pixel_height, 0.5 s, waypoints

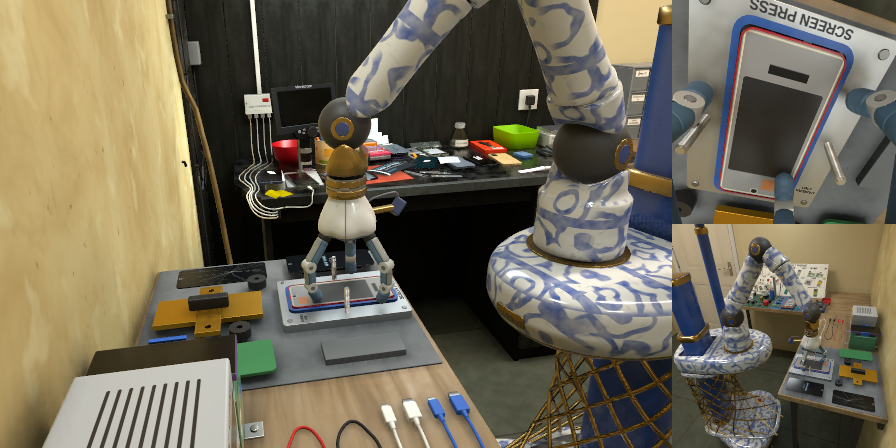R 9 382 732, 0 100 -1, -7 -1 -100, 104, tips 0 -67 147, 50 31 147, -47 27 147. Base. Camera 418, -1 36 93, 100 3 0

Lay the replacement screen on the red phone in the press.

R348284036500500500506t500503500i504501500m492504500 B500500500
